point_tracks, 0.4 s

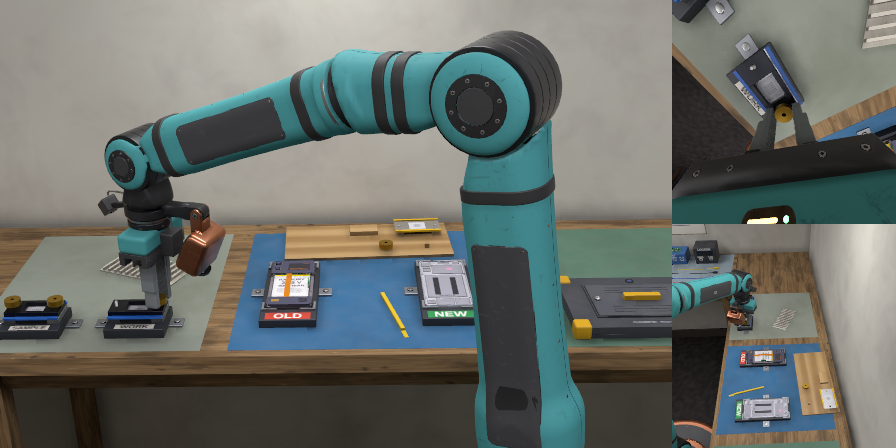R -272 109 1389, 2 92 40, 34 -38 86, 24. Camera 696, -2 -92 -40
0: (149.1, 222.2, 1.341)
1: (149.9, 300.6, 1.370)
2: (164.5, 287.8, 1.408)

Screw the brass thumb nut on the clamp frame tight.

0: (149.0, 222.4, 1.341)
1: (154.7, 303.5, 1.362)
2: (159.7, 285.5, 1.416)
